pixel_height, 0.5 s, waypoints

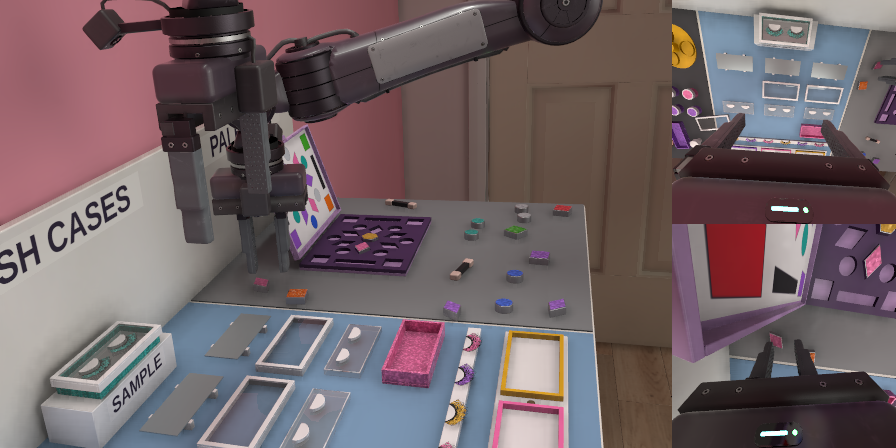R -110 353 833, 0 100 0, 100 0 -5, 29. L -100 183 565, 0 100 0, 29 0 96, 110. Base. Camera 391, -2 35 94, 100 7 0

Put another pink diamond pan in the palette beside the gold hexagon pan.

R257264034500500500500 L231200208 B500500500
